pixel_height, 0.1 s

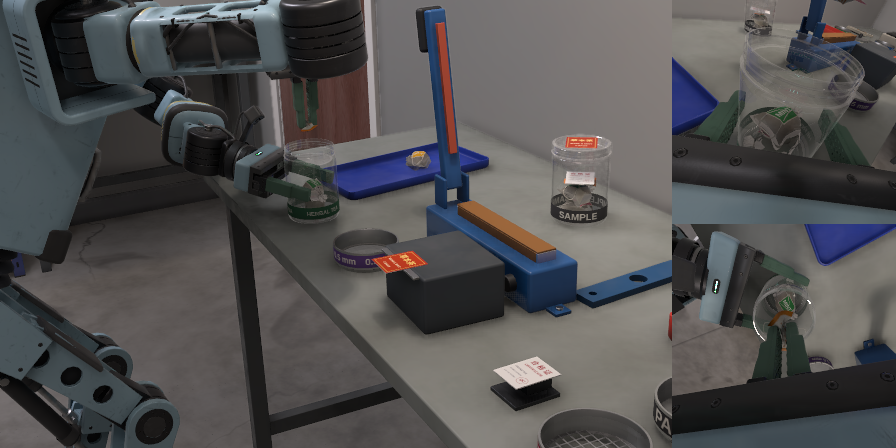R -69 364 1369, -1 100 -1, 97 1 24, 7. L -63 472 1364, 90 21 -39, -40 -1 -92, 81. Base. Camera 527, -2 37 93, 100 6 0

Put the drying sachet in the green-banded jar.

R306120160500500500501 L314185053501500500494 B500500500
